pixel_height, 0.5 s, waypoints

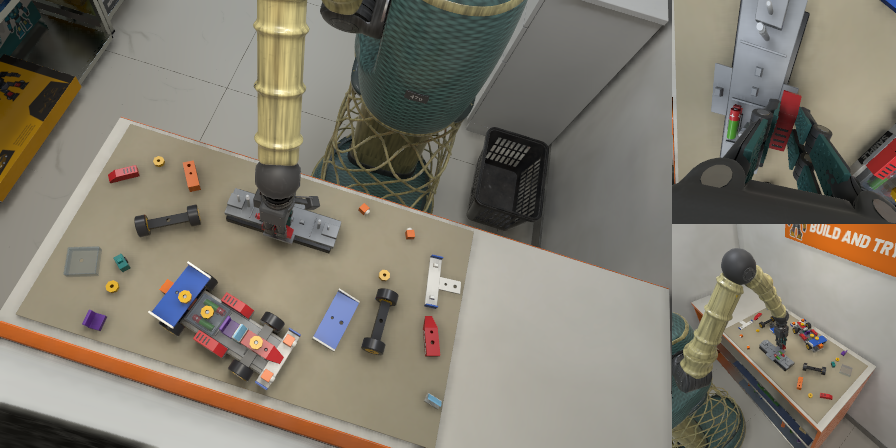R -28 982 429, -1 100 1, -28 1 -96, 21. Base. Camera 1083, 10 91 41, 99 -11 0

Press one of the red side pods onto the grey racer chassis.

R278226095500500500479 B500500500
